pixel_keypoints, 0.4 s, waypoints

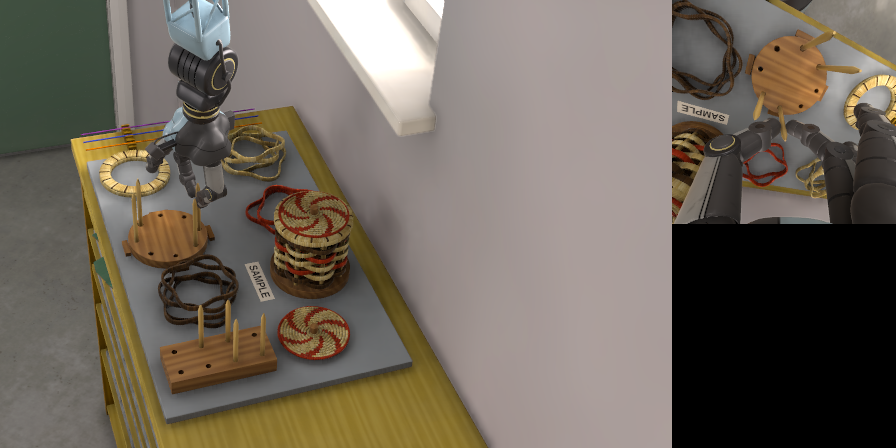R -241 -56 1880, -12 70 70, -61 -61 50, 5, tips 0 -16 175, 30 99 175, 0 12 177, -30 99 175. Base. Camera 1315, 7 -76 -65

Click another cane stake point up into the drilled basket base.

R364356491367445490357427493t500494500i500509494m500507500r500509494 B500500500
